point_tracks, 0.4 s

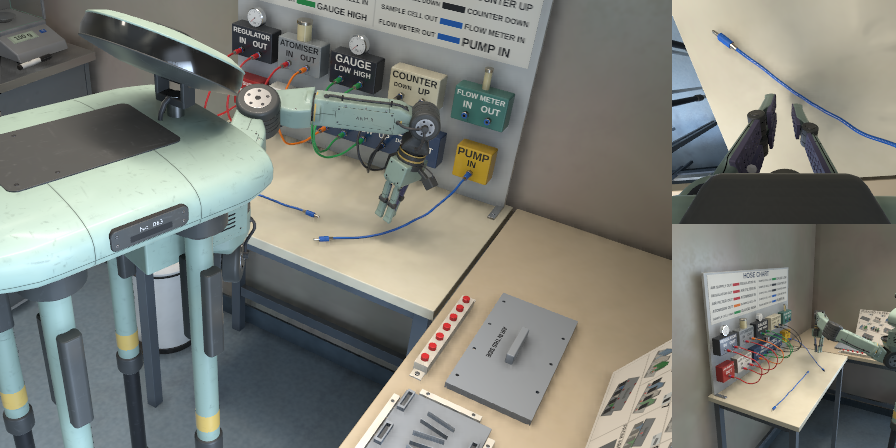R 126 -32 1713, -28 79 55, 66 -26 70, 20. Base. Camera 984, 8 -84 -54
0: (404.8, 167.7, 1.647)
1: (382.9, 211.8, 1.700)
2: (393.1, 207.6, 1.727)
base: (0.000, 0.000, 0.000)

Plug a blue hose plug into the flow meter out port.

0: (369.4, 162.7, 1.679)
1: (349.4, 209.4, 1.713)
2: (355.8, 205.0, 1.747)
